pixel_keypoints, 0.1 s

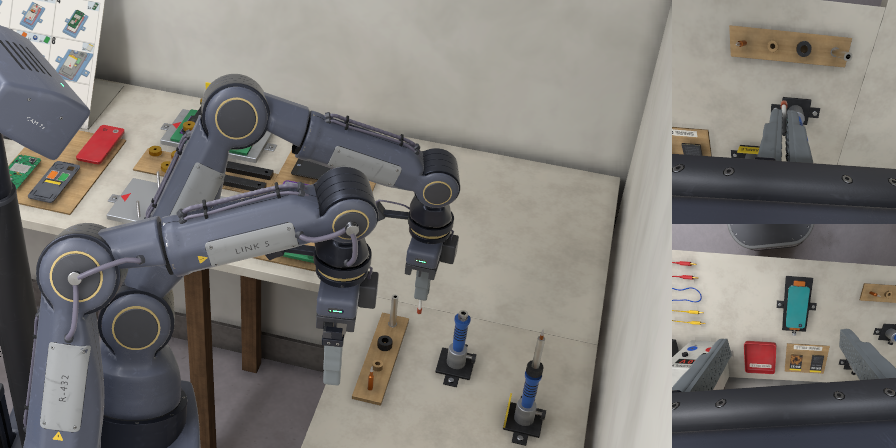R 2 151 1432, -4 78 63, 12 -62 78, 110. L 138 106 1788, -4 78 63, 26 -60 76, 4. Base. Camera 2181, 4 -78 -63

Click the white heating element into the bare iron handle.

R505569500 L623497499615578498613590500
